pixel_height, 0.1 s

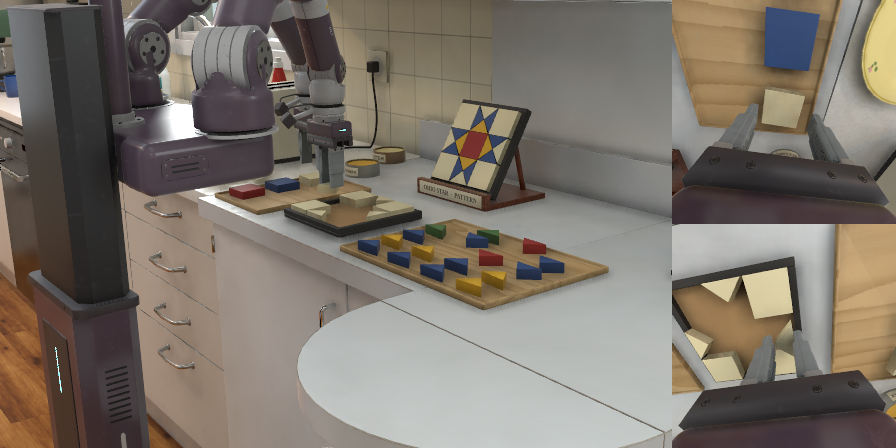R -25 429 1850, 0 100 -1, -57 1 82, 28. L -67 442 2104, 1 100 0, -49 0 87, 70. Base. Camera 499, -1 27 96, 100 4 0

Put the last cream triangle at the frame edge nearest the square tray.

R329181066500502500497 L314160058501500500500 B500500500
